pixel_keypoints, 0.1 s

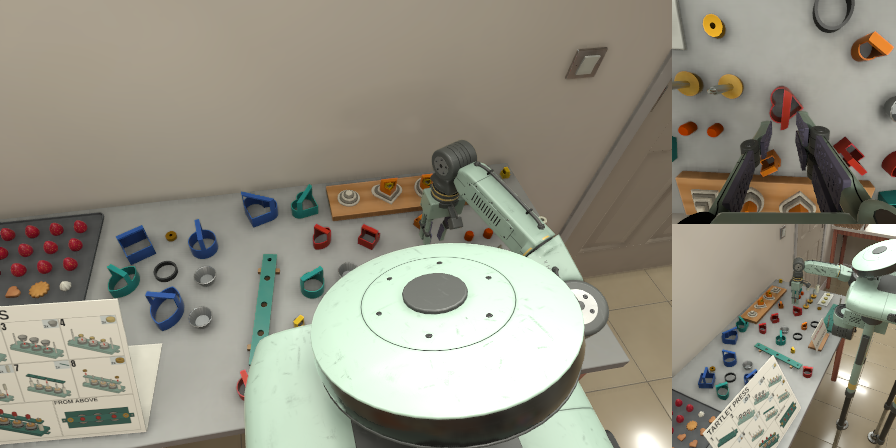R 242 27 1119, -1 65 76, -97 17 -16, 30. Base. Camera 969, 1 -65 -76

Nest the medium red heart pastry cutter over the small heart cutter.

R605472499605520499586523500 B500500500
